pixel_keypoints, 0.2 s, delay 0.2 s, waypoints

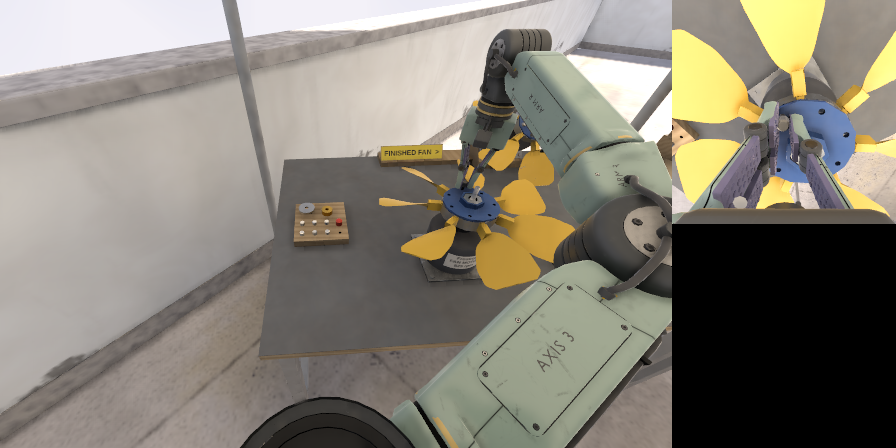R 297 -102 616, 0 73 69, 86 35 -37, 10. Base. Camera 560, 0 -73 -69

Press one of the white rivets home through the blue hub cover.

R646368523622440517631444523 B500500500
